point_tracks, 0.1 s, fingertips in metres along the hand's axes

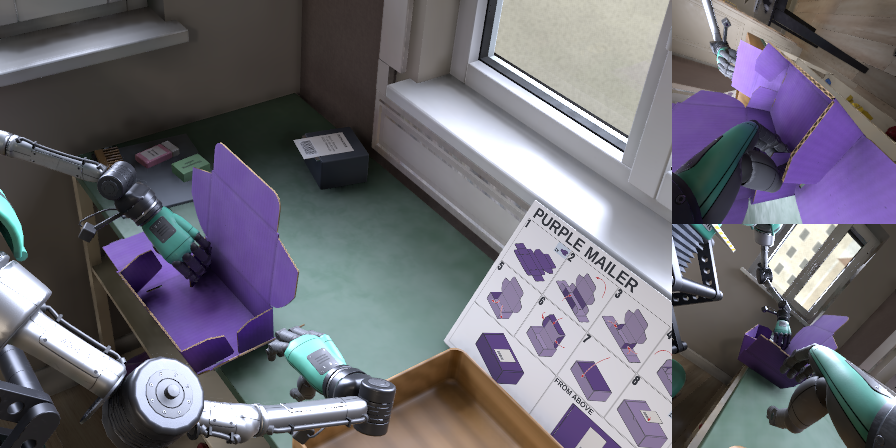R -79 236 1395, -36 35 86, -47 -87 16, 52, tips 15 13 124, 21 80 125, 4 80 125, -13 81 122, -27 83 109. L -266 88 1651, 36 52 78, -60 -51 62, 0, tips 18 -42 122, 22 -57 126, 5 -48 125, -12 -48 120, -27 -48 109. Base. Camera 1141, 5 -78 -62
0: (310.5, 355.1, 1.292)
1: (295.4, 392.6, 1.390)
2: (274.2, 352.0, 1.401)
3 thumb: (0.015, 0.013, 0.124)
4 index: (0.021, 0.080, 0.125)
5 middle: (0.004, 0.080, 0.125)
6 ring: (-0.013, 0.081, 0.122)
7 little: (-0.027, 0.083, 0.109)
10: (159.6, 237.4, 1.558)
11: (189.9, 267.0, 1.657)
12: (195.2, 272.8, 1.645)
13 thumb: (0.018, -0.042, 0.122)
14 index: (0.022, -0.057, 0.126)
15 middle: (0.005, -0.048, 0.125)
16 ring: (-0.012, -0.048, 0.120)
17 little: (-0.027, -0.048, 0.109)
base: (0.000, 0.000, 0.000)

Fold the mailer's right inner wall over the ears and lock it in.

0: (301.8, 334.4, 1.297)
1: (287.3, 373.5, 1.395)
2: (266.3, 333.1, 1.406)
4 index: (0.021, 0.081, 0.126)
5 middle: (0.004, 0.081, 0.125)
7 little: (-0.027, 0.082, 0.109)
10: (160.6, 243.6, 1.570)
11: (189.1, 273.2, 1.670)
12: (194.4, 279.2, 1.658)
13 thumb: (0.018, -0.067, 0.111)
14 index: (0.020, -0.039, 0.119)
15 middle: (0.005, -0.041, 0.121)
base: (0.000, 0.000, 0.001)
